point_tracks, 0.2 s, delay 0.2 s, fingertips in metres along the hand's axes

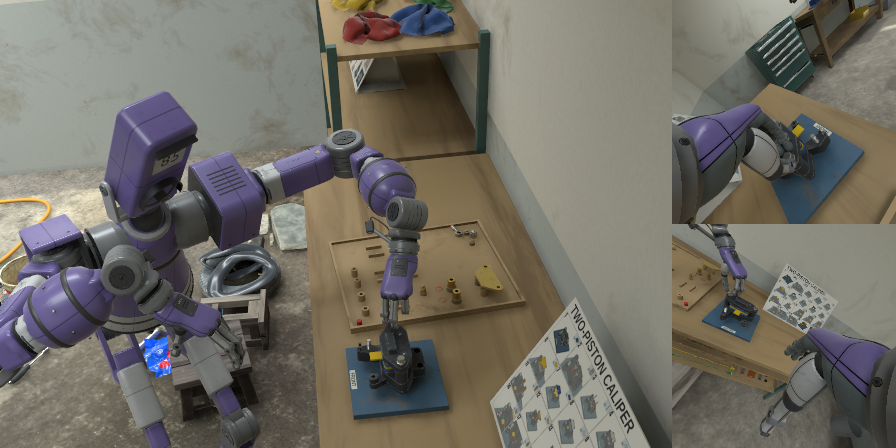R -229 229 1359, 8 83 56, 99 1 -16, 96, tips 15 -12 123, 21 106 124, 4 106 125, -13 107 122. L 122 198 1617, 6 86 50, 24 -50 83, 13, tips 18 -34 123, 24 -61 125, 6 -62 126, -10 -43 56. Base. Camera 2014, -7 -83 -55
0: (194.2, 299.6, 1.292)
1: (175.5, 350.2, 1.369)
2: (237.9, 352.9, 1.350)
3 thumb: (0.015, -0.012, 0.123)
4 index: (0.021, 0.106, 0.124)
5 middle: (0.004, 0.106, 0.125)
6 ring: (-0.013, 0.107, 0.122)
10: (391.0, 269.4, 1.557)
11: (393.6, 311.8, 1.631)
12: (390.9, 321.1, 1.604)
13 thumb: (0.018, -0.034, 0.123)
14 index: (0.024, -0.061, 0.125)
15 middle: (0.006, -0.062, 0.126)
16 ring: (-0.010, -0.043, 0.056)
base: (0.000, 0.000, 0.000)

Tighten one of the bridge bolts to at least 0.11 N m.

0: (194.3, 299.8, 1.292)
1: (175.6, 350.3, 1.368)
2: (238.0, 353.0, 1.350)
10: (387.5, 270.3, 1.555)
11: (386.6, 312.0, 1.632)
12: (396.7, 321.9, 1.600)
13 thumb: (0.016, -0.028, 0.125)
14 index: (0.024, -0.065, 0.125)
15 middle: (0.006, -0.066, 0.126)
16 ring: (-0.010, -0.041, 0.065)
